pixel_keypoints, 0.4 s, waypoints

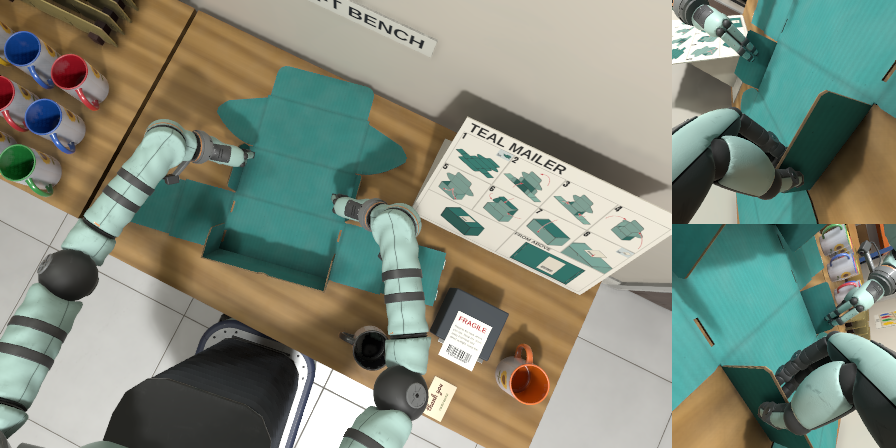R 31 -46 1054, 9 -23 97, -97 -24 4, 13, tips 13 25 104, 18 50 105, 4 51 105. L -213 -155 1069, 9 -23 97, -97 -24 3, 0, tips 12 -34 104, 17 -44 105, 4 -44 104. Base. Camera 1090, -1 -11 -99

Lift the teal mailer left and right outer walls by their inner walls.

R509485503518469503509466502t499506500i500492500m500492500 L388404507400395506408398507t504477489i499516492m500506497 B500500500
